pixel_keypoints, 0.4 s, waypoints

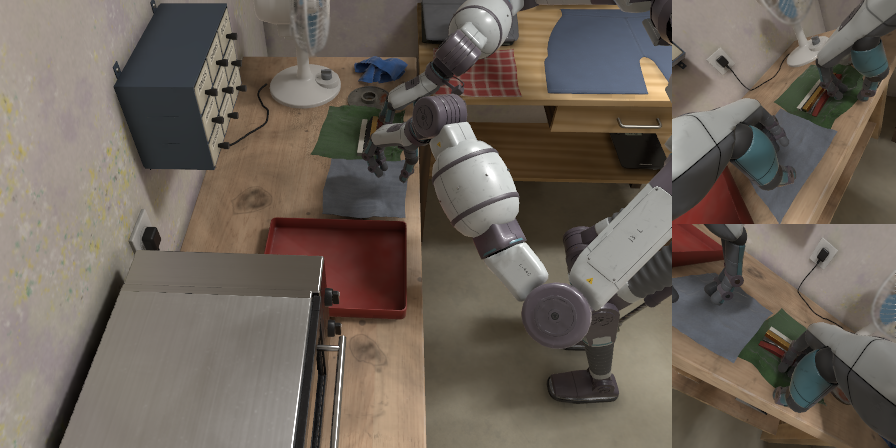R 181 -245 1578, 4 67 74, -100 -4 8, 28, tips 22 34 153, 30 82 154, 6 82 154. L 135 -127 1422, 5 68 74, 82 39 -41, 38, tips 21 -29 154, 30 -87 155, 6 -86 154. Base. Camera 1855, -4 -67 -74

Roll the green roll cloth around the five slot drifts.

R566304500569362501555359500t500502500i500496500m500496500 L557360500567427499544412501t500500500i500500500m500500500 B500500500
